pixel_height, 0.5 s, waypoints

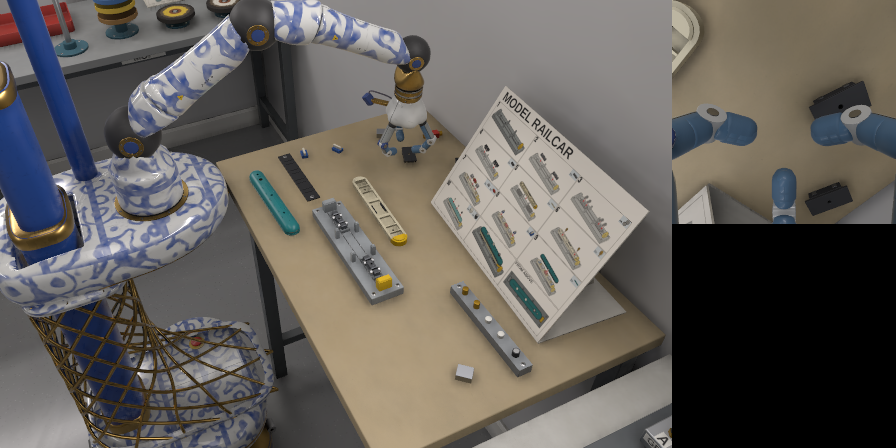R 125 882 1228, -3 99 9, 80 -3 60, 41, tips 0 -28 133, 25 14 132, -25 14 133. Base. Camera 950, -2 67 74, 100 3 0

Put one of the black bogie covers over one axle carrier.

R407145025495506497500t500500500i500500501m500500500 B500500500
